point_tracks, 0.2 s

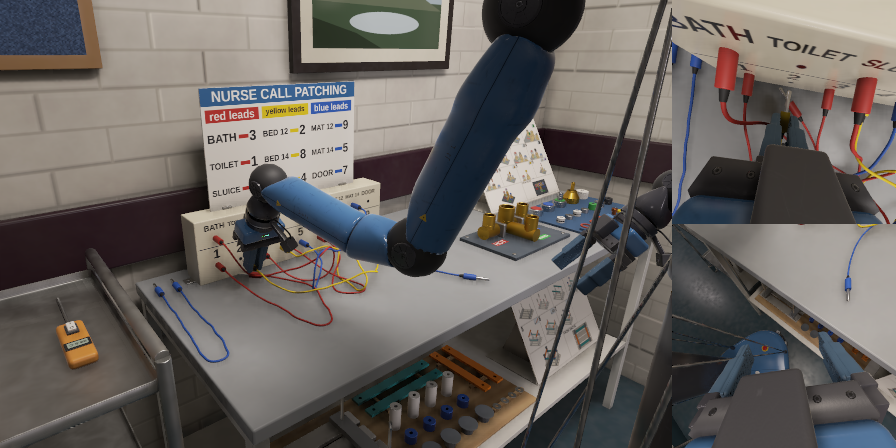R 443 92 874, -68 67 29, 5 -34 94, 94. L -184 88 1032, -25 75 62, 79 -21 57, 13. Base. Camera 1269, 0 -94 -35
0: (625.9, 229.0, 0.840)
1: (584.6, 286.1, 0.821)
2: (558.9, 259.1, 0.928)
10: (259.9, 222.3, 0.958)
11: (258.5, 260.8, 1.041)
12: (245.4, 264.6, 1.023)
base: (0.000, 0.000, 0.000)

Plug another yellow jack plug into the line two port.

0: (625.9, 229.1, 0.840)
1: (584.5, 286.2, 0.821)
2: (558.9, 259.2, 0.928)
10: (259.7, 222.3, 0.959)
11: (256.0, 261.5, 1.039)
12: (247.9, 263.9, 1.028)
